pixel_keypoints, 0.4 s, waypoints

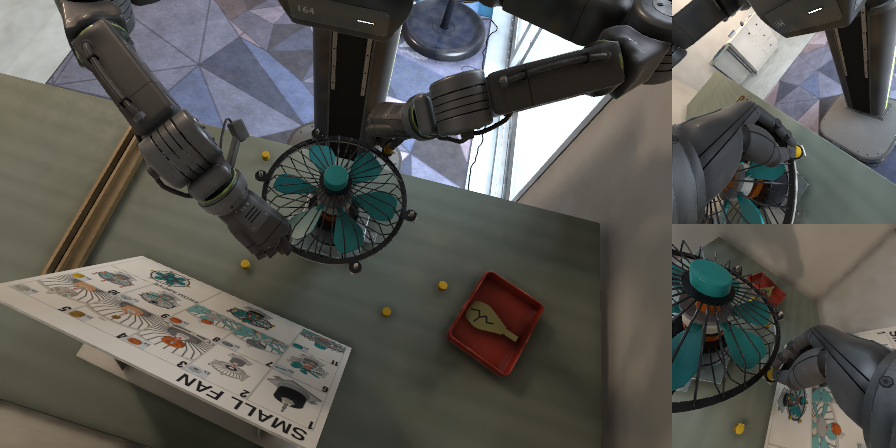R -94 21 619, -2 36 93, 82 55 -19, 0, tips 13 34 104, 20 45 105, 5 48 105, -8 34 53, -18 33 47. L 91 -141 703, 3 39 92, 81 53 -25, 0, tips 12 -32 104, 20 -42 105, 5 -47 106, -8 -34 52, -18 -33 46. Base. Camera 732, 4 -42 -90

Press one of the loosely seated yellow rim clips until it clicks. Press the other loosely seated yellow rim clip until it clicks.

R427479521434520517442528518t501515495i499494498m500493497r500500497l500501497 L558314517555386515547378515t503482493i498506497m499510495r499498497l500499498 B500500500
